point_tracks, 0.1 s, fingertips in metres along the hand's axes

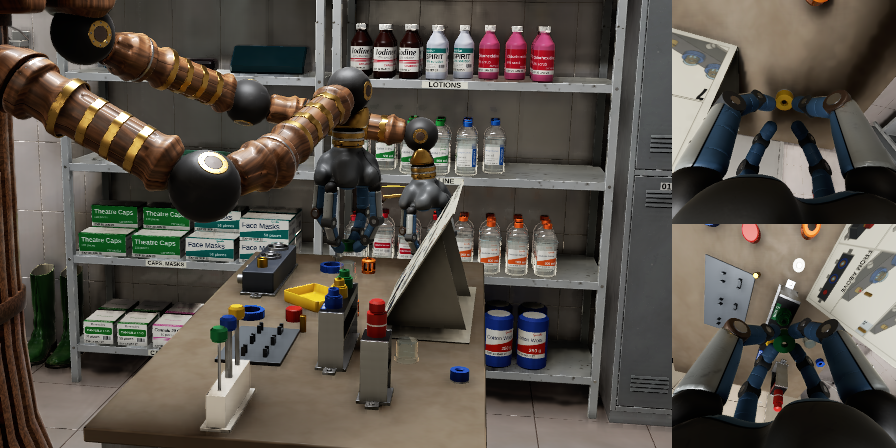R 19 33 1791, -2 98 21, 86 12 -50, 25, tips 0 -21 178, 22 0 178, 0 24 178, -24 0 178. L 224 67 2302, 8 98 17, -75 -5 66, 39, tips 0 29 179, 29 0 179, 0 -30 179, -29 0 179. Base. Camera 601, 1 -98 -21
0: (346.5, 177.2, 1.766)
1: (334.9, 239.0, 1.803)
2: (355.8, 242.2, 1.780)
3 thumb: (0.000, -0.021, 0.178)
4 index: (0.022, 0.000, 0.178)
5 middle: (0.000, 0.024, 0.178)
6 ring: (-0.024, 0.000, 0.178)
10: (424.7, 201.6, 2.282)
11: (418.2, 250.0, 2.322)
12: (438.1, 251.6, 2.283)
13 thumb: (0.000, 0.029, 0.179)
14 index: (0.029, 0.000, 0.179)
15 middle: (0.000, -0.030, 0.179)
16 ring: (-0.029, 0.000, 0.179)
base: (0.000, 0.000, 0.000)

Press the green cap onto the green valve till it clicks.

0: (346.6, 177.0, 1.766)
1: (338.3, 239.4, 1.798)
2: (352.5, 241.5, 1.783)
3 thumb: (0.000, -0.007, 0.170)
4 index: (0.001, -0.001, 0.166)
5 middle: (0.001, 0.004, 0.167)
6 ring: (-0.004, 0.000, 0.167)
10: (424.9, 201.3, 2.281)
11: (418.4, 249.7, 2.321)
12: (438.4, 251.4, 2.282)
15 middle: (0.000, -0.029, 0.179)
16 ring: (-0.030, 0.000, 0.179)
